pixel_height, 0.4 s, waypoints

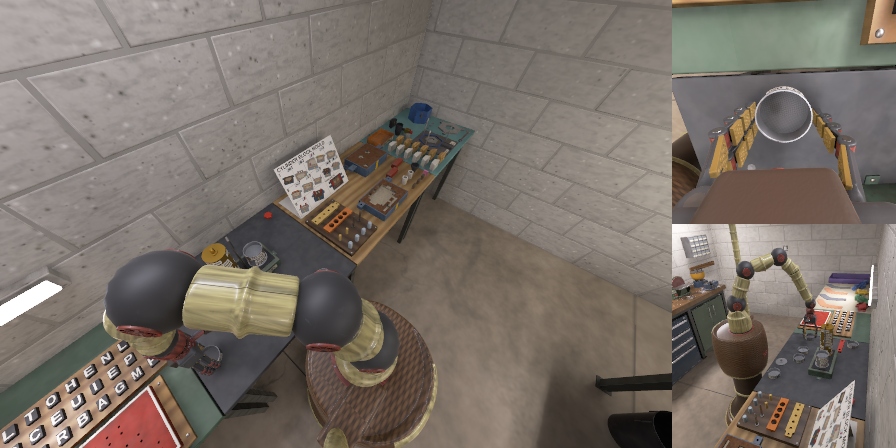R -454 925 122, 0 100 -1, -76 1 64, 79. Base. Camera 960, 0 78 62, 100 -1 0

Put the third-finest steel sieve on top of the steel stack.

R205352069501500500489 B500500500
